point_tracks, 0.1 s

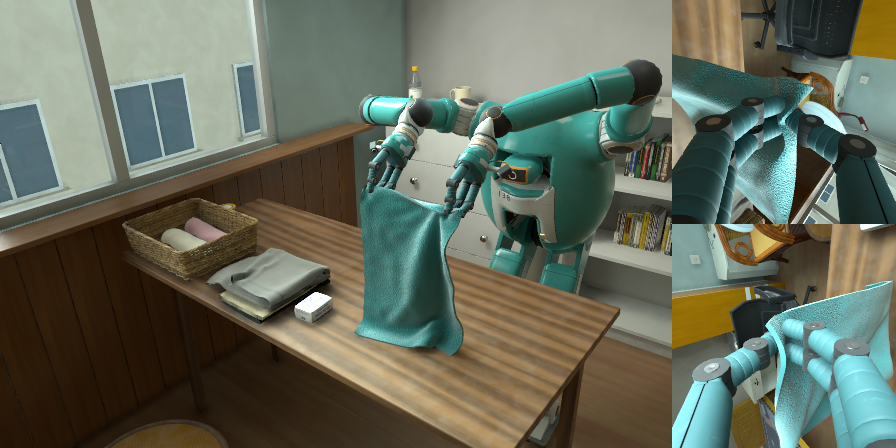R 88 -81 1277, -50 82 -28, 45 52 72, 0, tips 0 -10 147, 12 7 148, -12 6 146. L 241 -30 1143, -48 84 -26, -47 -50 -73, 0, tips 0 9 145, 12 -7 147, -12 -8 147. Base. Camera 1557, -6 -91 -40
0: (396.2, 148.3, 1.311)
1: (370.6, 185.9, 1.270)
2: (374.1, 190.7, 1.284)
3: (0.000, -0.010, 0.147)
4: (0.012, 0.007, 0.148)
5: (-0.012, 0.006, 0.146)
10: (473.5, 162.6, 1.175)
11: (448.3, 206.1, 1.136)
12: (451.3, 211.0, 1.150)
13: (0.000, 0.009, 0.145)
14: (0.012, -0.007, 0.147)
15: (-0.012, -0.008, 0.147)
base: (0.000, 0.000, 0.000)

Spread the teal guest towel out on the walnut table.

0: (401.4, 154.2, 1.332)
1: (377.7, 193.5, 1.298)
2: (381.2, 197.7, 1.312)
3: (0.000, 0.007, 0.139)
4: (0.012, -0.007, 0.141)
5: (-0.012, -0.006, 0.142)
10: (478.0, 168.8, 1.197)
11: (454.5, 213.9, 1.164)
12: (457.6, 218.1, 1.179)
13: (0.000, -0.004, 0.140)
14: (0.012, 0.003, 0.143)
15: (-0.012, 0.003, 0.142)
